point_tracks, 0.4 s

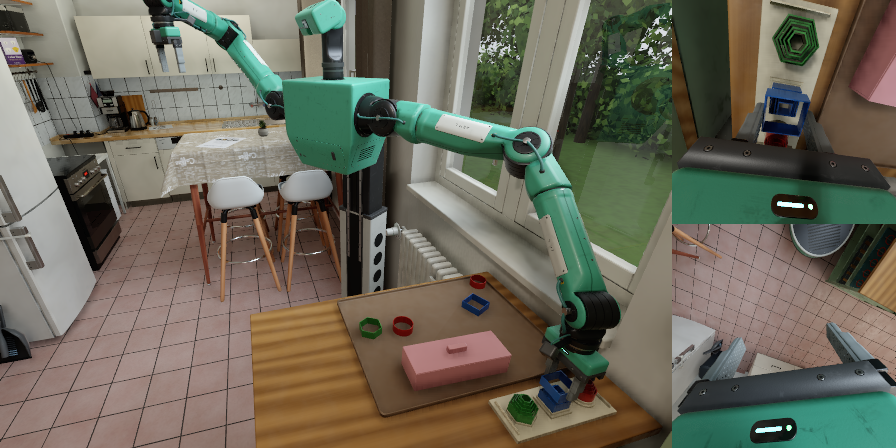R -553 -528 1177, 3 89 45, 75 28 -60, 110. L 496 351 764, 3 89 46, -24 -44 86, 51. Base. Camera 757, -2 -89 -45
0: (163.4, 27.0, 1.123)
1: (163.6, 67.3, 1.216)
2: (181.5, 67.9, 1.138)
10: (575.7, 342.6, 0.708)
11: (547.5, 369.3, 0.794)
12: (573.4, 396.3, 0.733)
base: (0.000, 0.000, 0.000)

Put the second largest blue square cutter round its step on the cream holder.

0: (163.4, 27.0, 1.123)
1: (163.6, 67.3, 1.216)
2: (181.5, 67.8, 1.138)
10: (570.1, 356.3, 0.727)
11: (544.2, 382.0, 0.810)
12: (567.0, 407.0, 0.754)
